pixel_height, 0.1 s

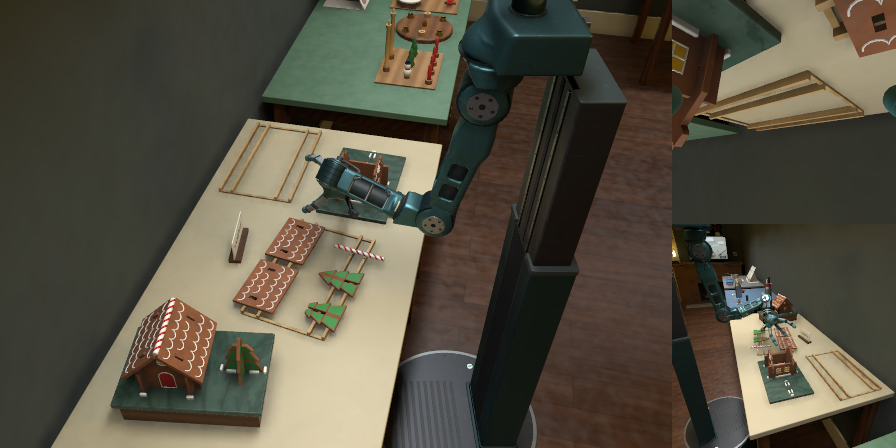R -42 1143 1402, -41 64 65, -91 -33 -25, 146, tips 0 -82 153, 70 40 153, -70 40 153. Base. Camera 1284, 0 68 74, 100 0 0

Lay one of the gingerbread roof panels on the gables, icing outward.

R309189135490510519499t500501500i500500500m500500500 B500500500
